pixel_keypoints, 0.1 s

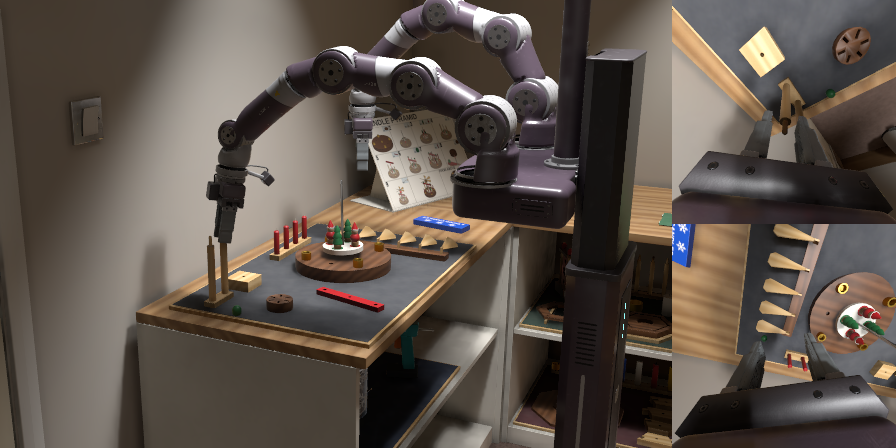R 67 -158 2310, 0 96 28, 1 28 -96, 56. L -248 24 1946, -16 96 22, 33 27 -90, 34. Base. Camera 728, 0 -96 -28

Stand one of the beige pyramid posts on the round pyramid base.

R525340500 L394448503390533503384522503 B500500500
